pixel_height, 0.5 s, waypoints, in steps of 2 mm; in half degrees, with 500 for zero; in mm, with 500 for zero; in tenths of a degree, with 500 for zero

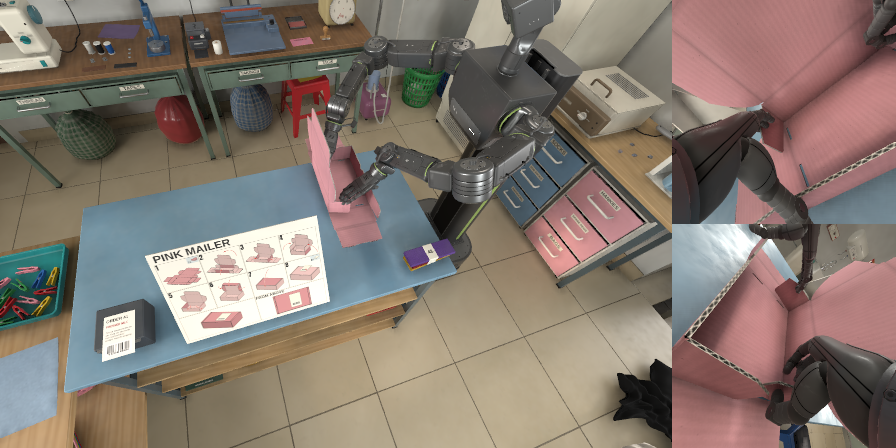R 13 916 888, -26 97 -2, -8 -5 -100, 14, tips 14 19 91, 15 55 92, 6 37 56, -9 35 49, -19 34 45. L 134 902 703, 1 100 0, 92 -1 40, 81, tips 13 31 89, 17 -110 90, 3 -111 91, -11 -112 87, -26 -105 69. Base. Camera 1777, 5 84 54, 100 -6 0

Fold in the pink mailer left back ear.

R325158431500500500505t499497500i499505500m499500506r500499506l501500504 L358194437500500500500t500500501i500500500m499501499r502503502l500500500
